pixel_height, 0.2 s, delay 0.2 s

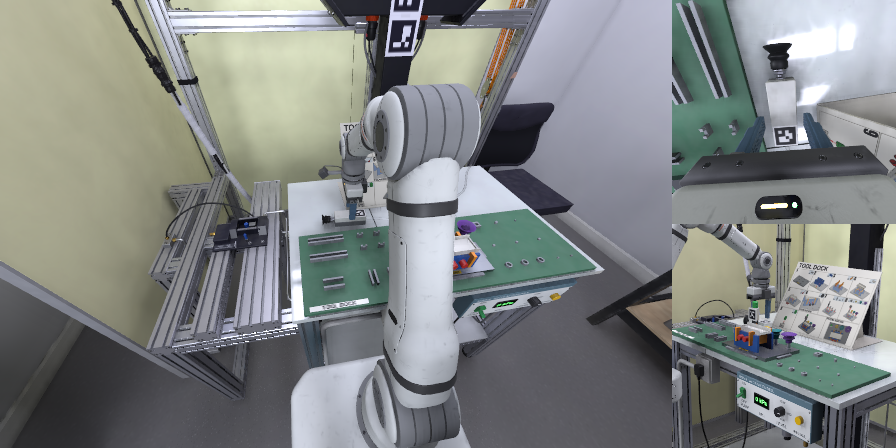R 50 505 592, 0 100 0, -10 0 99, 55. Camera 562, 0 69 72, 100 0 0

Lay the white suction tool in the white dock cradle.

R349214031
